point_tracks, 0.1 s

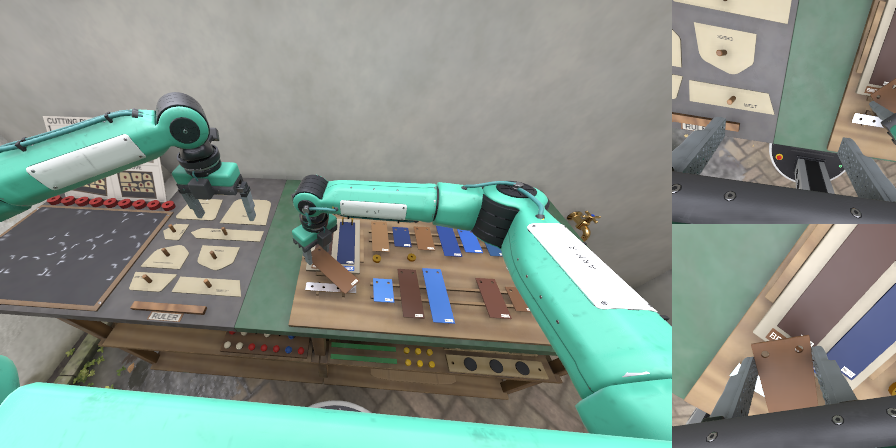R -52 82 675, 0 69 72, 72 -50 48, 53. L -250 -24 543, 0 69 72, 100 5 -5, 110. Base. Camera 1450, 0 -69 -72
0: (313.9, 222.7, 0.589)
1: (306.4, 259.8, 0.657)
2: (326.1, 245.2, 0.693)
10: (203.5, 166.5, 0.457)
11: (252.6, 213.7, 0.540)
12: (196.6, 210.7, 0.547)
base: (0.000, 0.000, 0.000)

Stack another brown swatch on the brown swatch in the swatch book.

0: (316.6, 212.8, 0.610)
1: (309.6, 247.6, 0.684)
2: (327.8, 238.1, 0.709)
